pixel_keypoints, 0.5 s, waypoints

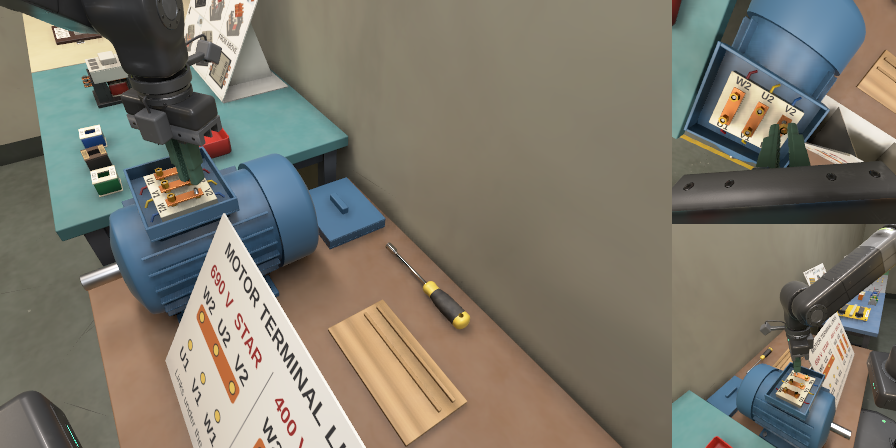R -210 -74 575, -1 71 70, 93 27 -26, 9. Base. Camera 629, 1 -71 -70

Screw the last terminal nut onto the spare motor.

R334319516351429512362434516 B500500500
